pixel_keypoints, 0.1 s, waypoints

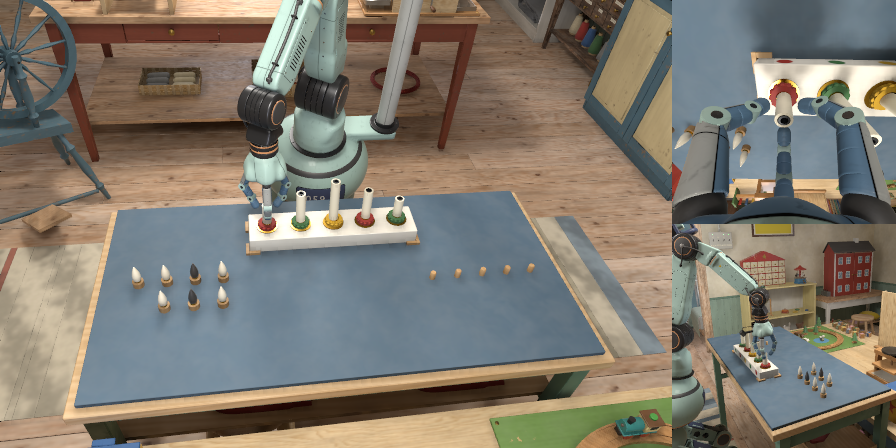R -158 -40 1186, -5 74 66, 93 27 -23, 38, tips 0 -27 147, 23 13 146, -23 14 147. Base. Camera 913, 6 -72 -69

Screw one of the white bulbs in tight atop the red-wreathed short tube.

R428398491421460490440469492t500505498i494496498m508496497 B500500500
